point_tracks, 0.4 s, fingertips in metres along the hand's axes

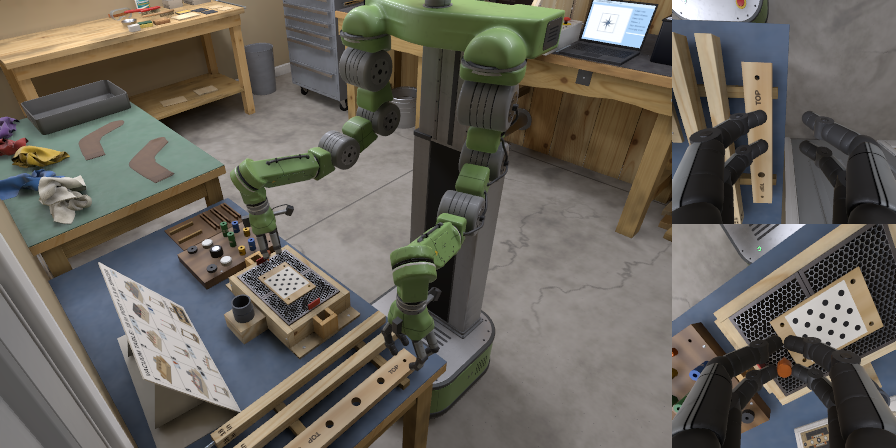R -184 75 1353, 16 78 61, 19 58 -79, 1, tips 19 -9 144, 18 8 143, -18 15 146, -18 -15 146. L 159 281 1021, 6 80 59, 66 41 -63, 36, tips 18 26 146, 18 -26 146, -18 -25 147, -18 26 147. Base. Camera 1663, -6 -80 -60
0: (260.9, 216.4, 1.280)
1: (271.1, 246.7, 1.361)
2: (271.7, 251.2, 1.345)
3 thumb: (0.019, -0.009, 0.144)
4 index: (0.018, 0.008, 0.143)
5 middle: (-0.018, 0.015, 0.146)
6 ring: (-0.018, -0.015, 0.146)
10: (409.8, 313.7, 0.950)
11: (417.9, 359.0, 1.003)
12: (398.4, 344.0, 1.038)
13 thumb: (0.018, 0.026, 0.146)
14 index: (0.018, -0.026, 0.146)
15 middle: (-0.018, -0.025, 0.147)
16 ring: (-0.018, 0.026, 0.147)
base: (0.000, 0.000, 0.000)

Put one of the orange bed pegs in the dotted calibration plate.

0: (276.1, 238.7, 1.199)
1: (286.1, 270.0, 1.279)
2: (286.9, 274.8, 1.263)
3 thumb: (0.019, -0.006, 0.143)
4 index: (0.018, 0.005, 0.142)
5 middle: (-0.018, 0.002, 0.141)
6 ring: (-0.018, -0.002, 0.141)
10: (409.8, 313.9, 0.950)
11: (417.8, 359.1, 1.004)
12: (398.4, 344.2, 1.038)
15 middle: (-0.018, -0.026, 0.147)
